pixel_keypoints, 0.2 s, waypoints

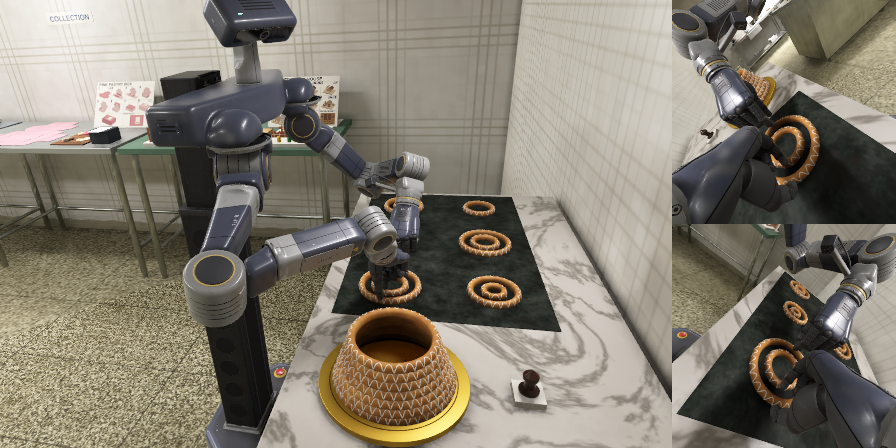R 105 147 1017, 5 90 43, 34 -42 84, 13, tips 15 27 125, 15 67 125, 6 43 74, -10 40 66, -21 39 59. L 151 90 1130, 5 90 43, 34 -42 84, 13, tips 15 -27 124, 15 -67 125, 7 -43 74, -10 -40 66, -22 -40 59. Base. Camera 617, -5 -90 -43

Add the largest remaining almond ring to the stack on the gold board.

R545527503543603499547589505t500500500i499501501m500500500r500500500l500500500 L559488502560549499557556505t500500500i500500500m500500499r500500500l500500500 B500500500
